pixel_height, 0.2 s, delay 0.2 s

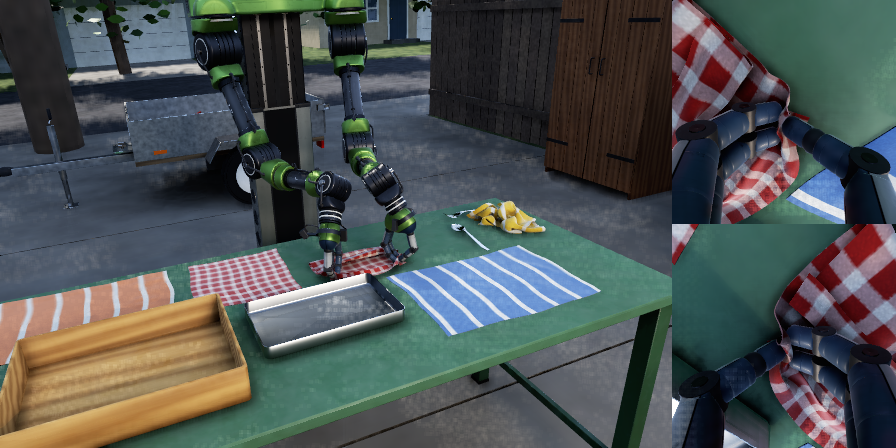R -42 659 1225, 1 100 2, 22 -2 98, 0, tips 0 -7 141, 12 10 144, -12 10 144. L 150 660 1302, -3 100 2, 84 3 -54, 0, tips 0 7 141, 12 -10 143, -12 -9 143. Base. Camera 673, -2 39 92, 100 5 0

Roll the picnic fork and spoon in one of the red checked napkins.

R332273011501500500499t500505499i500495499m500494499 L397258011501500501500t500497500i500505500m500504500
